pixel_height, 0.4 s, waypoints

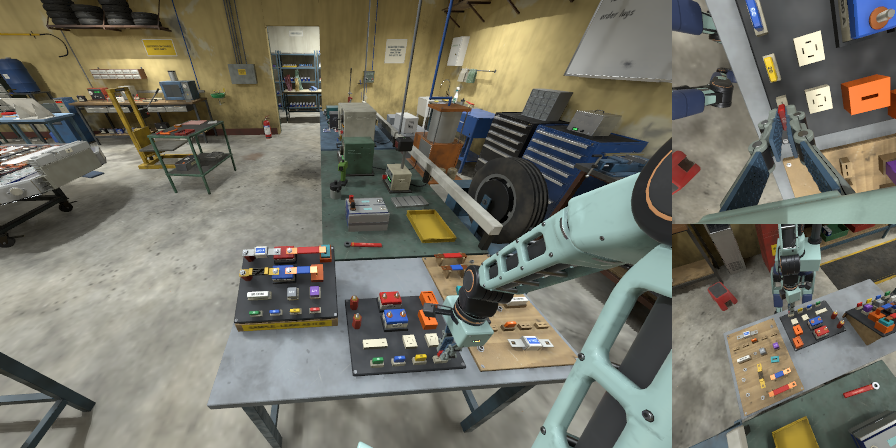R 294 633 284, 0 100 0, -6 0 100, 8. Base. Camera 691, 0 59 81, 100 0 0

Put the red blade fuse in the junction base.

R443351051500500500492
